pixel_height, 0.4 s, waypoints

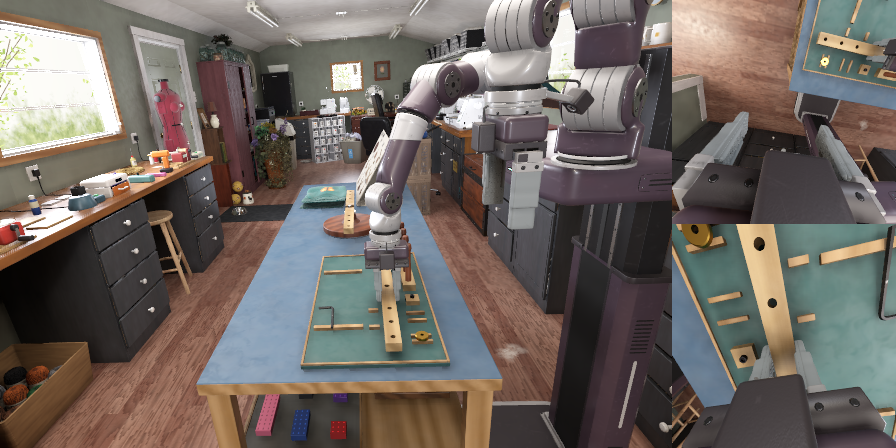R 85 456 764, 0 100 -9, -100 1 7, 29. L 220 171 496, 0 100 0, 6 0 100, 94. Base. Camera 484, -3 34 94, 100 7 0

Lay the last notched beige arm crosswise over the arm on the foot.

R373262087501520499471 L505205314 B500500500
